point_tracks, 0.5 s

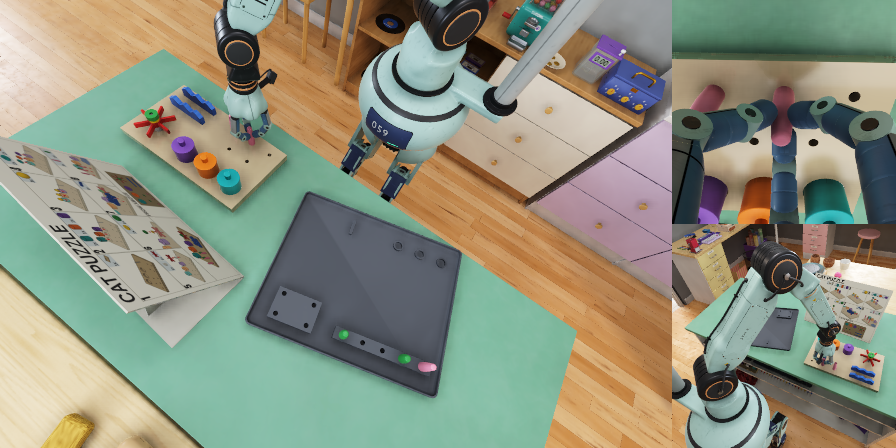R -219 -233 765, -16 39 91, 43 86 -29, 9, tips 0 -14 145, 10 6 144, -10 6 144. Base. Camera 688, 14 -41 -90
0: (244.0, 94.9, 0.656)
1: (247.3, 127.2, 0.769)
2: (251.2, 135.9, 0.761)
3: (0.000, -0.014, 0.145)
4: (0.010, 0.006, 0.144)
5: (-0.010, 0.006, 0.144)
base: (0.000, 0.000, 0.000)

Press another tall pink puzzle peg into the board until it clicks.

0: (244.0, 95.0, 0.656)
1: (246.8, 126.0, 0.770)
2: (251.9, 137.4, 0.759)
3: (0.000, -0.019, 0.145)
4: (0.013, 0.007, 0.144)
5: (-0.013, 0.008, 0.144)
